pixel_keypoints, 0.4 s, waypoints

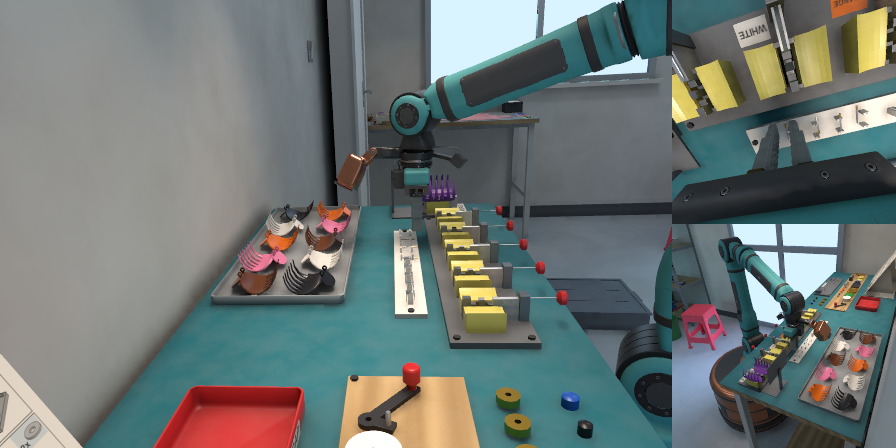R 167 -1 1074, 5 96 29, -14 29 -95, 15. Camera 365, -5 -95 -29

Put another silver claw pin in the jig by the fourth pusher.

R579425503579506501579513507
